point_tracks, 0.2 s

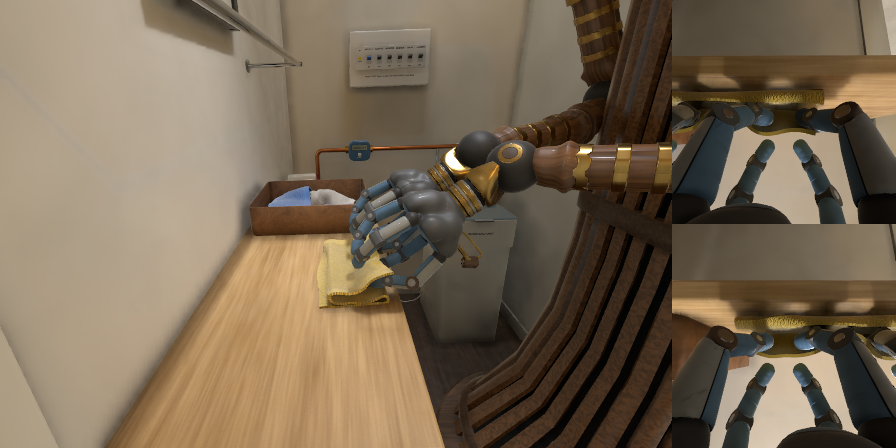R 60 17 734, -79 57 24, -44 -26 -86, 45, tips 0 -33 179, 32 0 179, 0 32 179, -32 0 179. L 58 70 600, -79 57 24, 43 78 -46, 46, tips 0 33 179, 32 0 179, 0 -32 179, -32 0 178. Base. Camera 1202, -3 -93 -36
0: (408.8, 198.8, 0.706)
1: (367.9, 234.5, 0.762)
2: (356.7, 227.3, 0.706)
3: (0.000, -0.033, 0.179)
4: (0.032, 0.000, 0.179)
5: (0.000, 0.032, 0.179)
6: (-0.032, 0.000, 0.179)
10: (425.0, 224.0, 0.572)
11: (376.5, 278.2, 0.585)
12: (359.1, 247.3, 0.615)
13: (0.000, 0.033, 0.179)
14: (0.032, 0.000, 0.179)
15: (0.000, -0.032, 0.179)
16: (-0.032, 0.000, 0.178)
base: (0.000, 0.000, 0.000)

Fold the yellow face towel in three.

0: (412.6, 197.8, 0.705)
1: (371.8, 234.0, 0.764)
2: (359.7, 225.9, 0.702)
3: (0.000, -0.036, 0.179)
4: (0.036, 0.000, 0.179)
5: (0.000, 0.036, 0.179)
6: (-0.036, 0.000, 0.179)
10: (429.3, 222.8, 0.571)
11: (381.6, 278.7, 0.583)
12: (362.2, 244.7, 0.616)
13: (0.000, 0.036, 0.179)
14: (0.036, 0.000, 0.179)
15: (0.000, -0.037, 0.179)
16: (-0.036, 0.000, 0.178)
